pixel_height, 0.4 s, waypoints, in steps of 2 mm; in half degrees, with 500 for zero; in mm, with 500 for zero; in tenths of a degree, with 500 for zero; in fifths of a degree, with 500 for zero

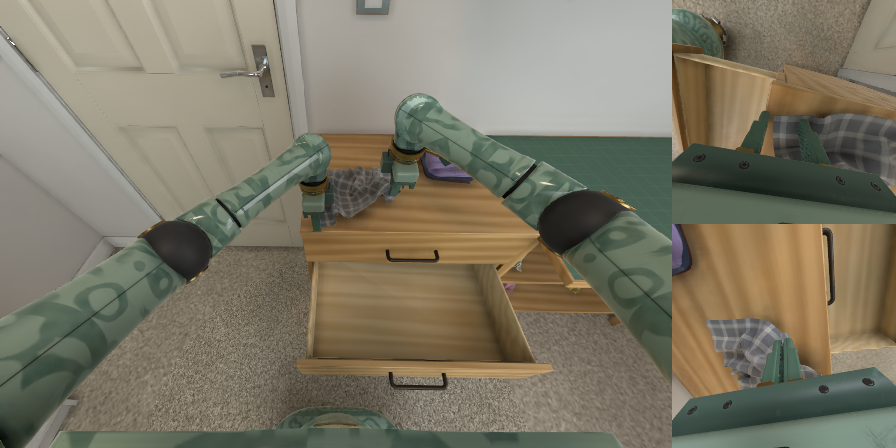R 144 439 458, 0 99 15, -2 15 -99, 2. L -49 510 418, 1 100 1, 1 -1 100, 40. Base. Head 0 52. Camera 1325, 0 78 62, 100 0 0

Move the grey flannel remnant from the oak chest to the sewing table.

R392189443500500500501 L317219406500500500500 B500500500 E500500
